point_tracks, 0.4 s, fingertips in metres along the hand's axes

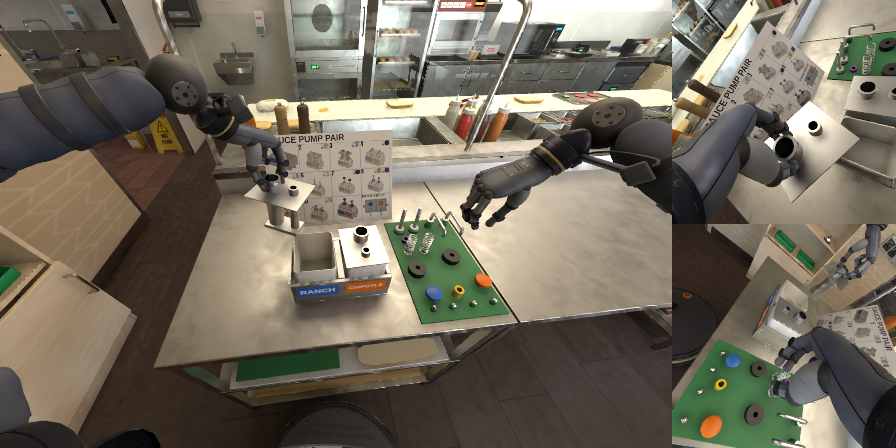R 309 -6 472, 0 71 70, -100 0 0, 19, tips 15 29 125, 24 64 125, 6 64 125, -10 40 66, -22 39 60. L -143 -96 499, 5 78 63, -56 54 -63, 29, tips 15 -24 124, 24 -68 125, 6 -68 125, -11 -43 56, -22 -42 51. Base. Camera 563, 0 -71 -71
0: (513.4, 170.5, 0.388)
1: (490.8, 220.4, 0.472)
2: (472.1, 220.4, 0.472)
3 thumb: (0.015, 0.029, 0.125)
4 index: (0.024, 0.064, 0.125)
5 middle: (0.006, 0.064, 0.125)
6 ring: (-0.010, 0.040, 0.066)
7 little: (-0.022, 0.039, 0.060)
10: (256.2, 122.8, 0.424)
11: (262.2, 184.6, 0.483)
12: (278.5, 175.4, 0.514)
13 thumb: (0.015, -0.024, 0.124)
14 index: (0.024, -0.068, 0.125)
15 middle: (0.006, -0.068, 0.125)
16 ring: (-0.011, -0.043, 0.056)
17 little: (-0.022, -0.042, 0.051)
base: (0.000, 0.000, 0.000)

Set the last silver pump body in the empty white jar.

0: (513.7, 170.7, 0.388)
1: (491.0, 220.5, 0.472)
2: (472.4, 220.5, 0.472)
6 ring: (-0.010, 0.040, 0.067)
10: (279.0, 128.5, 0.406)
11: (280.8, 189.4, 0.473)
12: (296.4, 186.1, 0.483)
13 thumb: (0.018, -0.054, 0.114)
14 index: (0.022, -0.052, 0.120)
15 middle: (0.006, -0.054, 0.119)
16 ring: (-0.010, -0.042, 0.056)
17 little: (-0.021, -0.041, 0.051)
